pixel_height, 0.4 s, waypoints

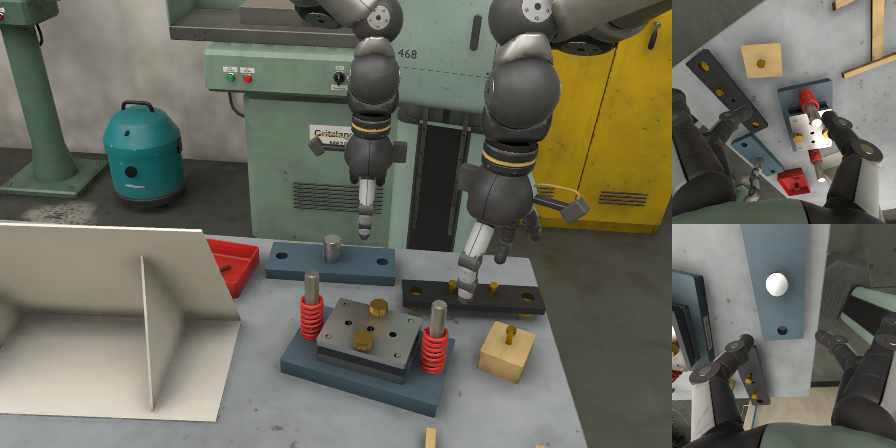R 58 499 828, -1 100 0, 7 0 100, 72, tips 0 -45 145, 23 102 130, 0 45 147, -23 101 131. L 200 438 597, -1 100 0, -61 -1 -79, 83, tips 0 55 145, 23 -102 129, 0 -45 147, -23 -103 129. Base. Camera 610, 1 53 85, 100 -2 0

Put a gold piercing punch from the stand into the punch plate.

R365213112500500500502t500500500i500500500m500501500r500503497 L521294123500493500470t500486499i500500500m500519500r500500500 B500500500
